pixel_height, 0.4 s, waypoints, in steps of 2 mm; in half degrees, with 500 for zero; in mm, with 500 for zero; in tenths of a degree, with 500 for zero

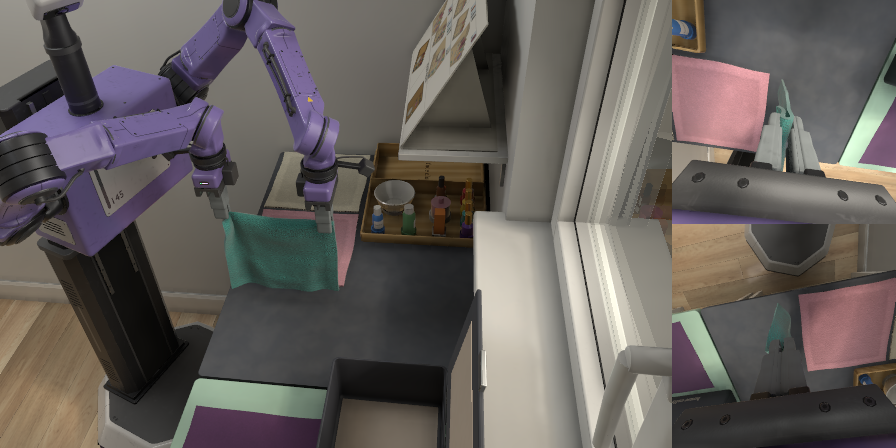R -289 825 1008, 0 100 0, 15 0 99, 3. L -79 845 974, 0 100 0, -16 0 -99, 12. Base. Camera 1829, -5 66 75, 100 7 0

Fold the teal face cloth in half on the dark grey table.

R221210502500500500501 L324223492500500500496 B500500500
